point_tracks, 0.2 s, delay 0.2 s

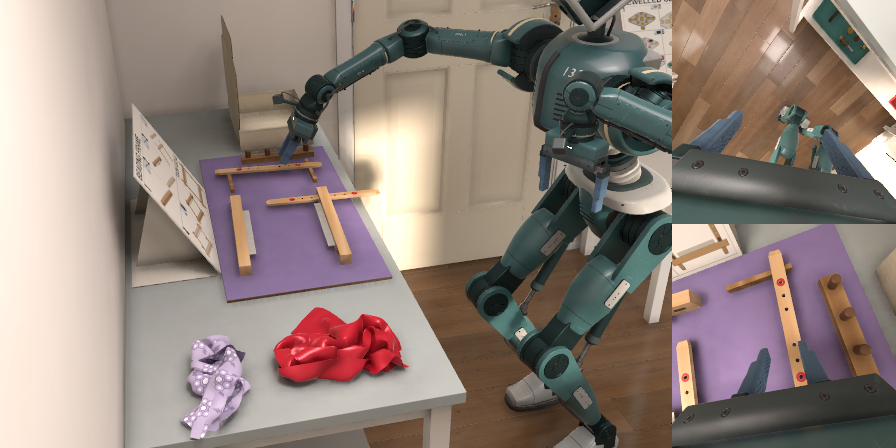R -140 -183 2174, -47 80 38, -13 -48 86, 40. L 449 -57 1550, 3 87 49, -64 -36 67, 110. Base. Camera 971, -2 -87 -49
0: (303.2, 117.1, 2.129)
1: (283.8, 159.6, 2.148)
2: (282.1, 150.4, 2.200)
10: (576.3, 135.7, 1.491)
11: (541.3, 182.2, 1.594)
12: (598.2, 205.1, 1.507)
base: (0.000, 0.000, 0.000)

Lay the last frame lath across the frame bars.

0: (299.4, 117.2, 2.143)
1: (279.8, 159.4, 2.161)
2: (278.1, 149.8, 2.215)
10: (576.4, 135.8, 1.491)
11: (541.3, 182.4, 1.594)
12: (598.2, 205.2, 1.507)
